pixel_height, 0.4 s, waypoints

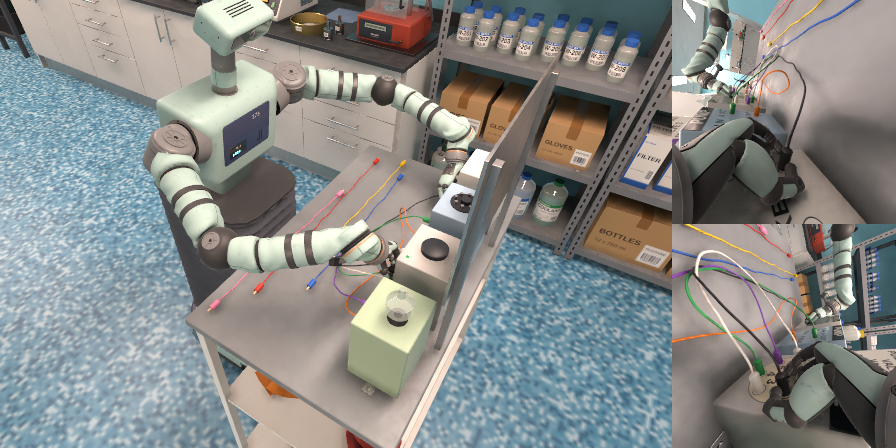R 151 769 657, 41 89 -19, 42 0 91, 9, tips 18 24 91, 15 55 91, 5 37 54. L 356 819 977, 35 88 -31, 66 0 75, 10, tips 17 -24 89, 15 -55 91, 6 -38 54. Base. Camera 864, 1 68 73, 100 -1 0

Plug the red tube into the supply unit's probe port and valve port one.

R387264118500505500502t496497500i499503500m500499507 L447191071500493500503t498502501i500498500m500501508 B500500500
